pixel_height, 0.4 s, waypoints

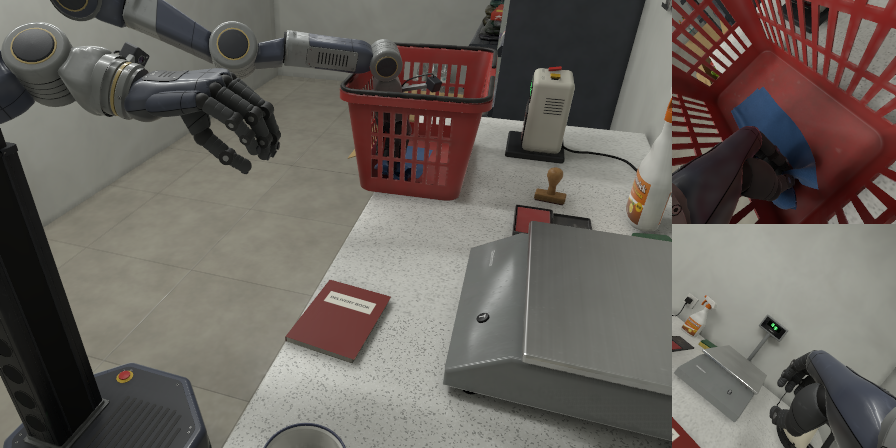R -93 240 552, 61 79 -9, 78 -62 -12, 27, tips 15 26 125, 21 68 125, 4 68 125, -13 69 122, -27 71 109. L 132 509 1094, -12 90 -41, -39 -42 -82, 0, tips 13 -37 125, 18 -50 125, 4 -49 125, -12 -47 122, -27 -49 109. Camera 550, 0 52 85, 100 1 0

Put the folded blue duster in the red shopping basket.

R254151309500500500501t500500500i500500500m500500500r500500500l500499500 L395164040500500500520t502512499i502482501m500478502r499474502l499478501
